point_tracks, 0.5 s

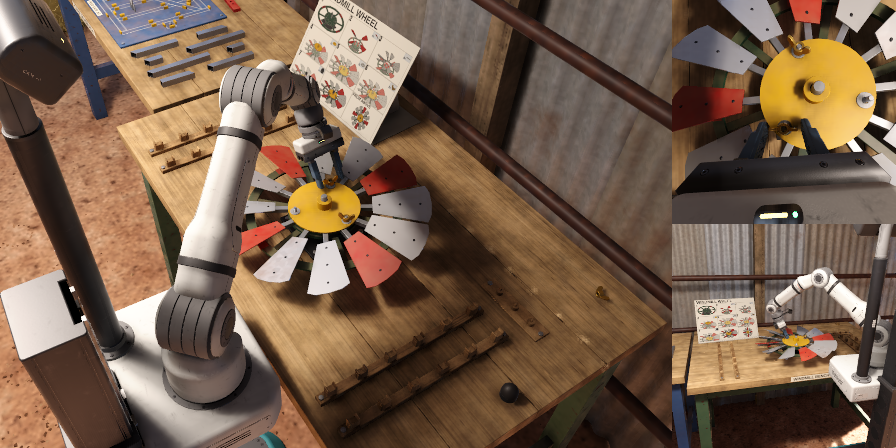R -15 -112 1614, 28 85 44, -84 44 -32, 47. Base. Camera 1202, 2 -68 -73
0: (314.6, 133.2, 1.561)
1: (340.3, 172.0, 1.624)
2: (317.3, 183.4, 1.603)
base: (0.000, 0.000, 0.000)

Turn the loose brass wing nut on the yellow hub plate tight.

0: (328.6, 137.1, 1.534)
1: (339.8, 170.6, 1.633)
2: (316.0, 179.3, 1.610)
